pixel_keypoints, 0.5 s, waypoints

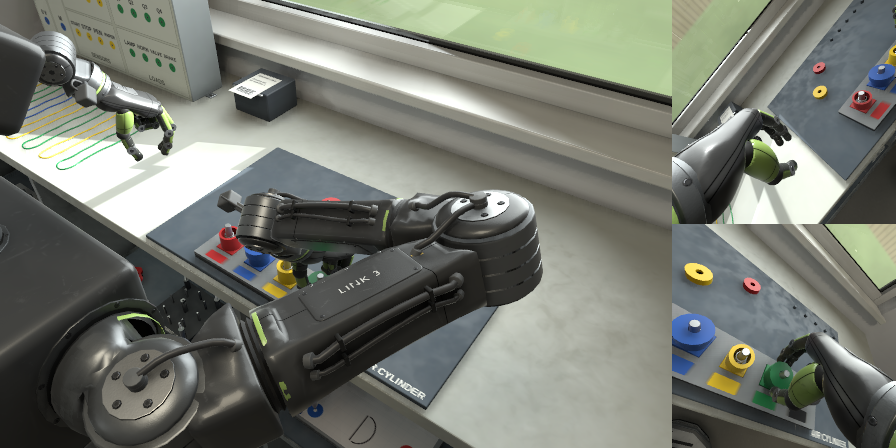R -26 90 895, 2 76 65, 67 -49 56, 38, tips 14 21 124, 24 73 126, 7 74 125, -10 43 56, -22 42 50. L -340 -135 1020, 2 77 64, -84 36 -40, 31, tips 15 -24 124, 24 -70 125, 6 -70 125, -10 -40 66, -21 -39 60. Base. Camera 709, -2 -76 -65

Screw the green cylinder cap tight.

R479498503470590512494576492t505516496i498491498m499488497r500500500l501499501 L299299500t500500500m500500500r500500500l500500500 B500500500
